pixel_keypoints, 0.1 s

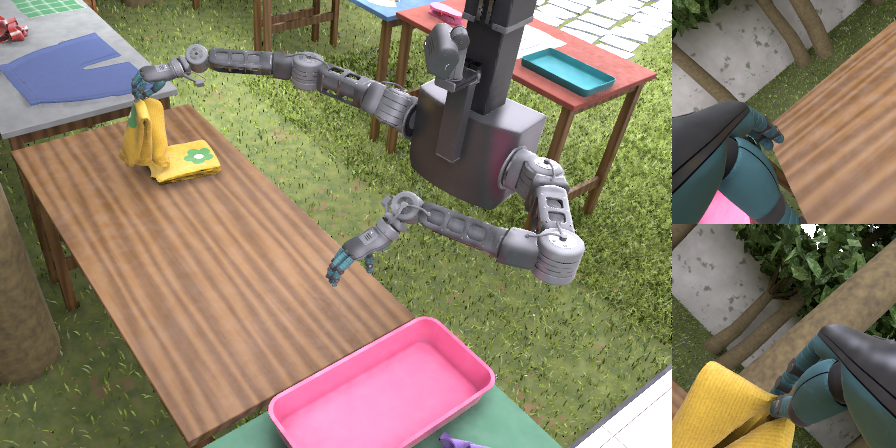R -622 -400 2046, -65 65 39, -59 -11 -80, 0, tips 16 42 124, 22 55 127, 2 49 125, -13 47 122. L 36 121 1614, -21 80 56, 87 -11 48, 96, tips 15 10 124, 21 -104 124, 4 -105 125, -13 -105 121. Base. Camera 1335, 6 -77 -63

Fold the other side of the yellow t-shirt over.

R324267496308312496302309496t506542474i496470484m504488493 L524514500t500500500i500500500m500500500r500501500 B500500500
